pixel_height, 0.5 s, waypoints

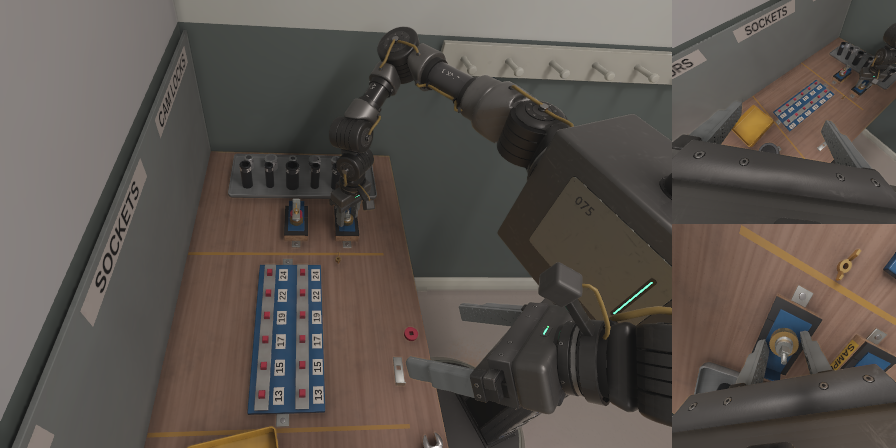R 98 882 779, 0 100 0, -74 0 -67, 45. L 155 420 199, -66 62 41, 68 26 69, 110. Base. Camera 935, 6 76 65, 100 -7 0

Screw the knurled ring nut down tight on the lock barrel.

R346216053500500500481 L446337515 B500500500
